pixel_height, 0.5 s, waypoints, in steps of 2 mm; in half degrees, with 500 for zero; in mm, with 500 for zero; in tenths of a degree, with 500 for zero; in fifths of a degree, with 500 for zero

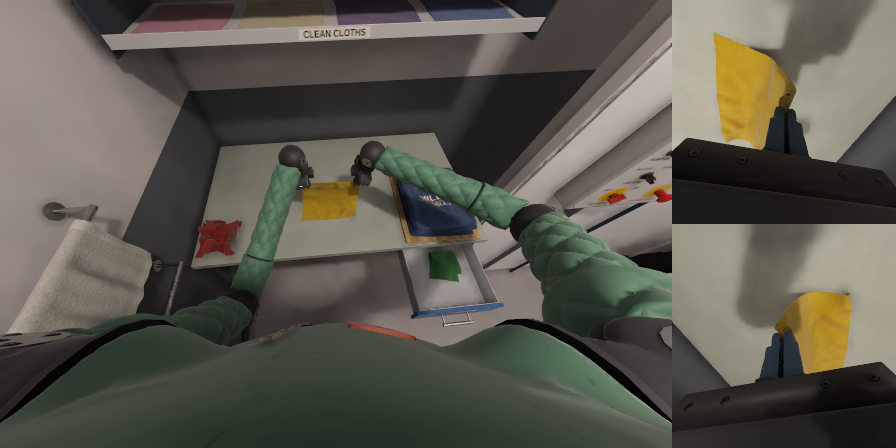R 85 722 657, -19 94 28, 10 30 -95, 3. L -120 718 639, 13 94 31, -9 -30 95, 2. Base. Head 0 58. Camera 1665, 0 85 52, 100 0 0

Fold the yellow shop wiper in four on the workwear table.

R357173503512500501497 L305176505512500501498 B500500499 E500499
